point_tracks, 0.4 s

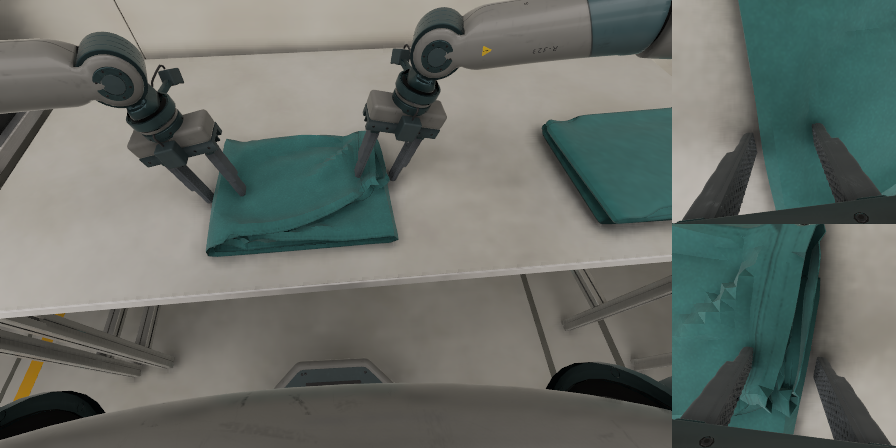R 85 -109 624, -22 54 82, 97 6 22, 66. L -222 -64 595, 23 51 83, 97 -19 -16, 60. Base. Head -3 57. Camera 493, 0 -54 -84
0: (398.1, 124.2, 0.526)
1: (355.9, 168.5, 0.614)
2: (394.7, 172.5, 0.633)
10: (183.7, 147.6, 0.495)
11: (241.7, 186.7, 0.589)
12: (204.9, 194.9, 0.601)
base: (0.000, 0.000, 0.000)
head: (-0.049, 0.999)

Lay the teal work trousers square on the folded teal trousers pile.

0: (397.4, 125.8, 0.529)
1: (355.4, 169.7, 0.617)
2: (394.1, 173.7, 0.636)
10: (185.1, 148.5, 0.498)
11: (242.6, 187.2, 0.592)
12: (205.9, 195.4, 0.604)
head: (-0.052, 0.999)
